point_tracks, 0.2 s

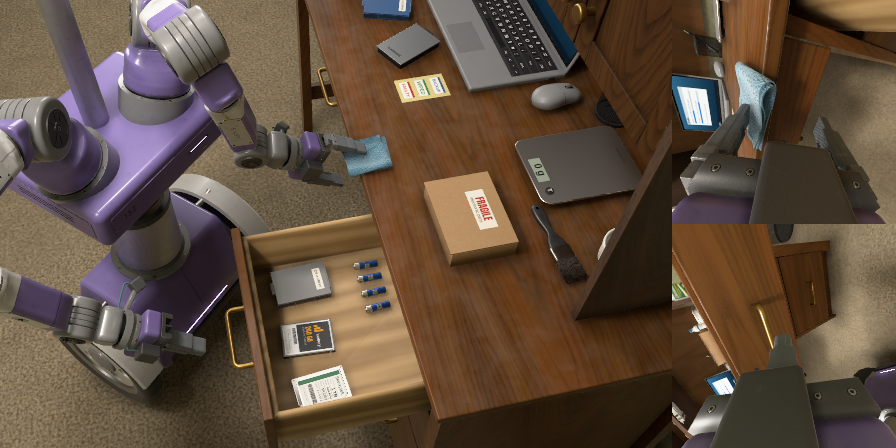R -252 224 1358, 81 29 51, -58 52 63, 0. L 25 -124 1545, 85 12 51, -47 60 65, 90. Camera 1300, 0 -59 -81
0: (134.9, 331.6, 1.297)
1: (199.7, 343.2, 1.352)
2: (194.7, 347.7, 1.364)
10: (296.5, 154.0, 1.483)
11: (334.8, 180.4, 1.580)
12: (360.2, 145.8, 1.509)

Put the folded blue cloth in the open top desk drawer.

0: (134.9, 331.6, 1.297)
1: (199.7, 343.2, 1.352)
2: (194.6, 347.8, 1.364)
10: (295.7, 151.5, 1.477)
11: (335.1, 177.4, 1.572)
12: (359.3, 143.2, 1.502)
